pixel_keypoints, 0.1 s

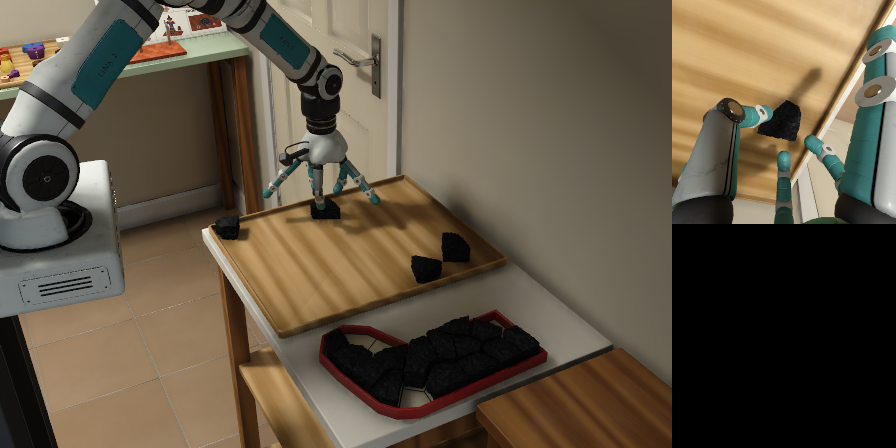R -25 -62 1615, 2 85 52, 16 -52 84, 56, tips 0 -35 147, 112 -36 129, 21 28 146, -22 30 146, -113 -37 129. Base. Camera 849, -3 -85 -52

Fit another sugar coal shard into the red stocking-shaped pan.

R485386504485475506490451502t500505500i500500500m497497500r502497500l500500499 B500500500
